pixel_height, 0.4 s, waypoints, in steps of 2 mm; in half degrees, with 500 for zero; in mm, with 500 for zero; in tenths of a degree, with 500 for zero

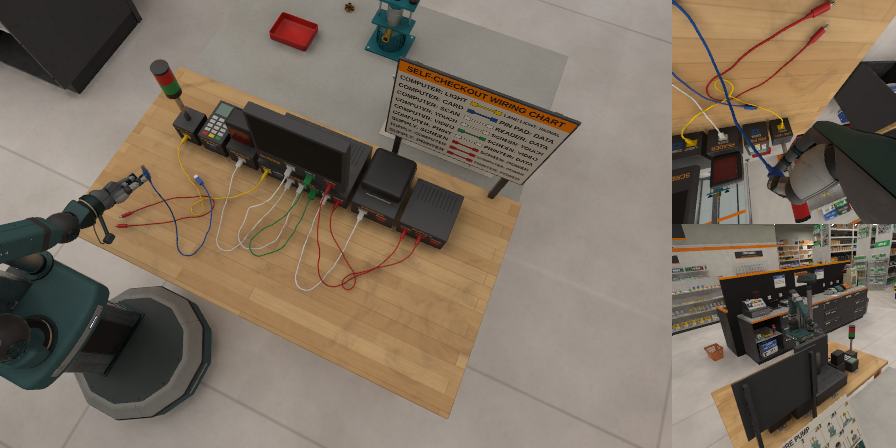R -528 1028 517, 84 -7 54, -35 68 64, 2, tips 16 35 124, 17 58 126, 7 45 62. Base. Camera 2088, 0 94 35, 100 0 0

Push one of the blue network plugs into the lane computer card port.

R144179507467493513498t501517494i503480492
